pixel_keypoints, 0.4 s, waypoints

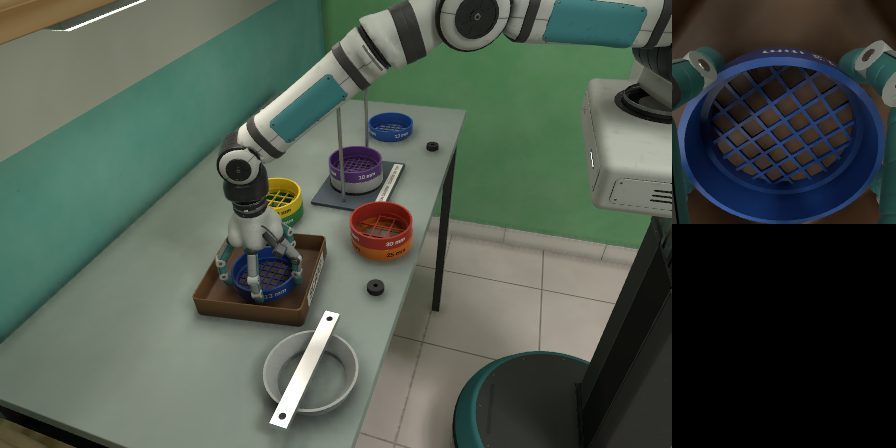R -141 91 938, 6 79 61, -94 -17 30, 122, tips 0 -71 147, 65 -23 147, 40 54 147, -41 55 147, -67 -23 147. Camera 671, -6 -79 -61

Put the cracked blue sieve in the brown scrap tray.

R417495500464579498393556503t500493500i509498500m505508500r495507500l492498500
